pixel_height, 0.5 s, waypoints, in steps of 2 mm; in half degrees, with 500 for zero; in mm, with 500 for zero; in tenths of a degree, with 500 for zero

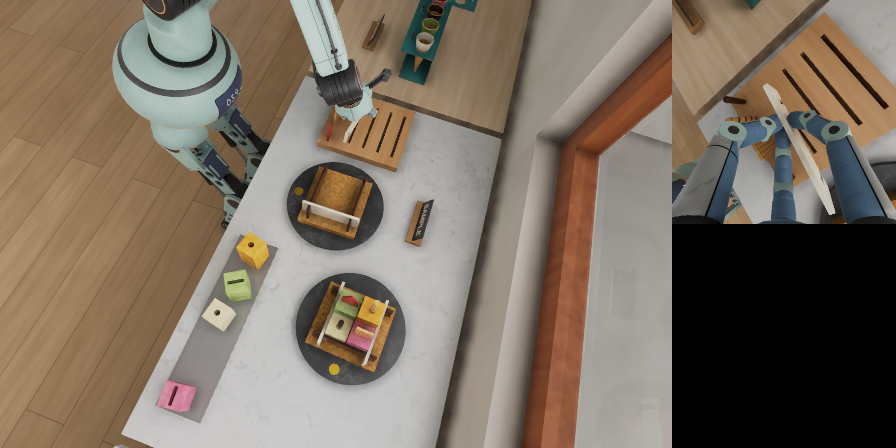R 119 814 688, 27 84 47, 7 47 -88, 3, tips 0 -8 146, 11 6 148, -7 3 145. Base. Camera 1734, 6 91 41, 100 -7 0

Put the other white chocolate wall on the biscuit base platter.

R357135471495585497497t500508496i484491491m510495494 B500500500
